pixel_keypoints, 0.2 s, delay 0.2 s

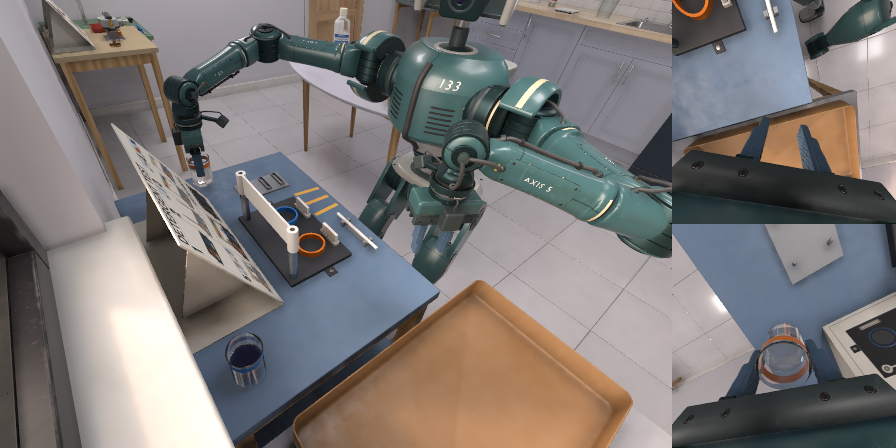R -385 -163 934, -7 74 67, 37 64 -67, 58. L 175 40 626, -7 74 67, 99 -3 14, 40. Base. Camera 599, 7 -74 -67

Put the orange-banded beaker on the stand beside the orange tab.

R373340469379394468384412474 L610454500 B500500500
